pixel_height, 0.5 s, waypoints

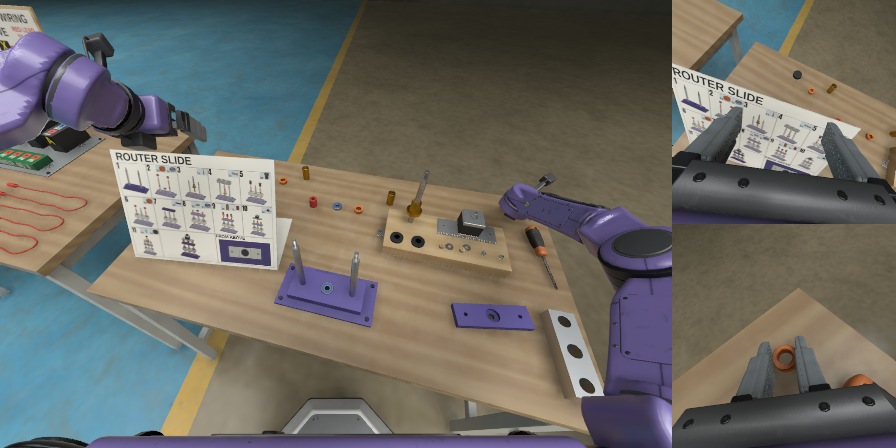R 587 596 573, 56 64 53, 68 0 -73, 27. L -311 265 446, -5 71 71, 100 0 7, 94. Base. Head 0 50. Camera 636, 0 77 64, 100 0 0

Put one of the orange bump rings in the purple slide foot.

R513190134499478500494 L172133371 B500500500
